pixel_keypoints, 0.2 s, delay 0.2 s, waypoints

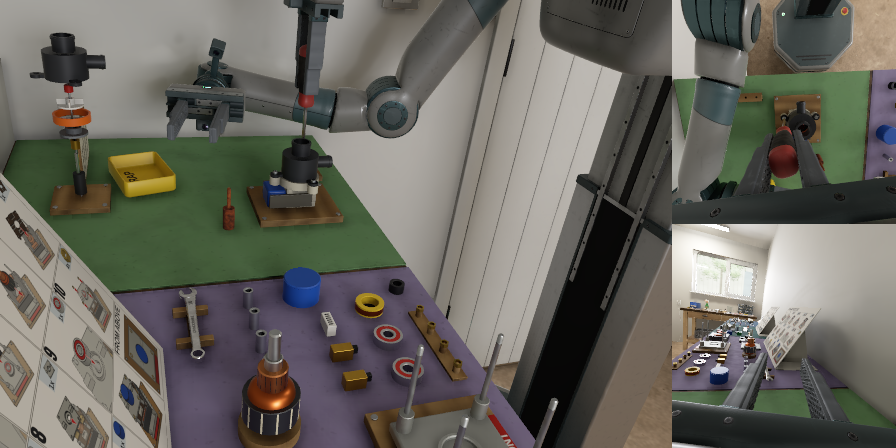R -217 -140 895, 5 49 -87, -99 -6 -9, 50. L -49 -234 983, -11 87 48, 40 48 -78, 29. Base. Camera 484, 10 -87 -48

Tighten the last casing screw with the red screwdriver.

R369324500380364500334359500 L475184504466297516474294491 B501500500
